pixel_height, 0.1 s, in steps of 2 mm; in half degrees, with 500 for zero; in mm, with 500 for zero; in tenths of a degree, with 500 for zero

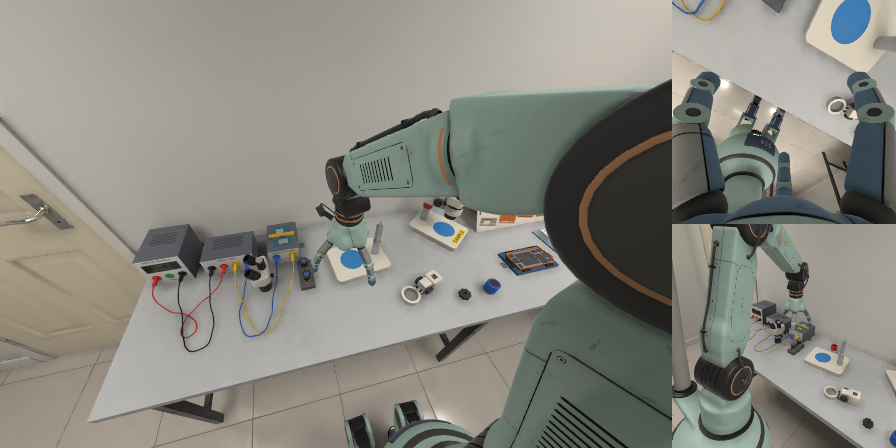R 26 467 342, 0 100 -1, 96 1 27, 142, tips 0 -82 146, 71 41 147, -71 41 147. Base. Camera 1498, 0 70 71, 100 0 0

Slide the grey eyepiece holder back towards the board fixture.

done
